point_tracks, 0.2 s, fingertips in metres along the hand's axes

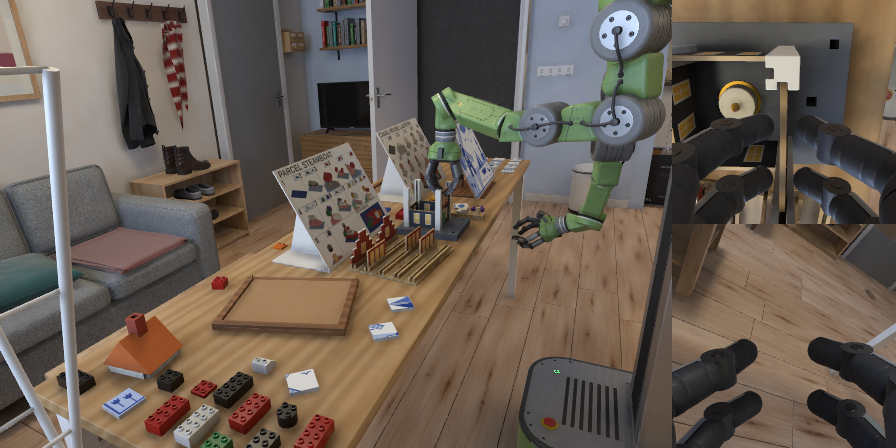R 675 40 1663, -64 23 74, 32 -79 52, 29, tips 18 -23 147, 18 22 147, -18 22 147, -18 -22 147. L 326 -104 1365, 5 94 35, 86 14 -49, 12, tips 19 14 147, 18 -14 147, -18 -14 147, -18 14 146. Base. Camera 1278, -7 -94 -34
0: (550.0, 226.7, 1.574)
1: (517.1, 239.3, 1.650)
2: (518.6, 228.5, 1.676)
3 thumb: (0.018, -0.023, 0.147)
4 index: (0.018, 0.022, 0.147)
5 middle: (-0.018, 0.022, 0.147)
6 ring: (-0.018, -0.022, 0.147)
10: (444.1, 149.3, 1.324)
11: (447.8, 189.2, 1.357)
12: (437.4, 188.1, 1.373)
13 thumb: (0.019, 0.014, 0.147)
14 index: (0.018, -0.014, 0.147)
15 middle: (-0.018, -0.014, 0.147)
16 ring: (-0.018, 0.014, 0.146)
base: (0.000, 0.000, 0.000)

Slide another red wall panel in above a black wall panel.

4 index: (0.018, 0.023, 0.147)
5 middle: (-0.018, 0.023, 0.147)
6 ring: (-0.018, -0.023, 0.147)
10: (444.1, 141.5, 1.316)
11: (447.9, 181.8, 1.350)
12: (437.4, 180.8, 1.366)
15 middle: (-0.018, -0.014, 0.146)
